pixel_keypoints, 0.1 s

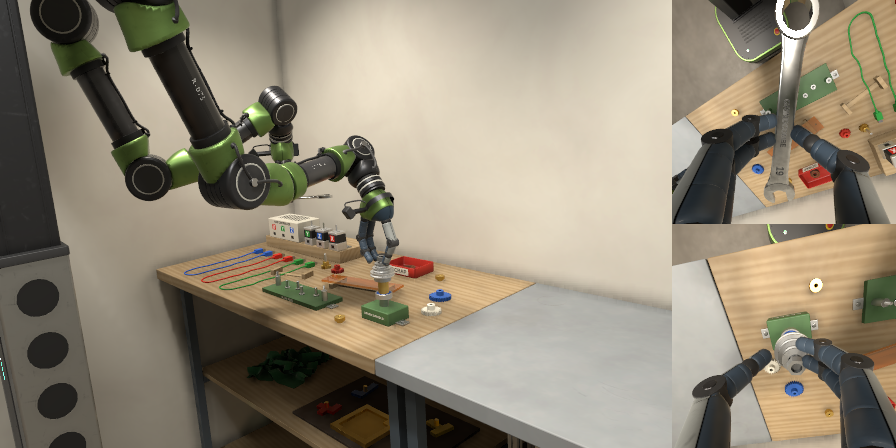R 98 74 1282, 7 98 21, -58 -13 80, 29, tips 0 -22 146, 12 21 147, -12 27 147. L -127 -71 1457, 8 99 12, -8 -11 99, 13, tips 0 15 144, 12 -15 146, -12 -15 146. Base. Camera 498, -8 -98 -20

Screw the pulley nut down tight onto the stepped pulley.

R551466516560545518547541514t500500500i500500500m500494499 L446388501450457496450458505t500468481i500528486m500531482 B500500500
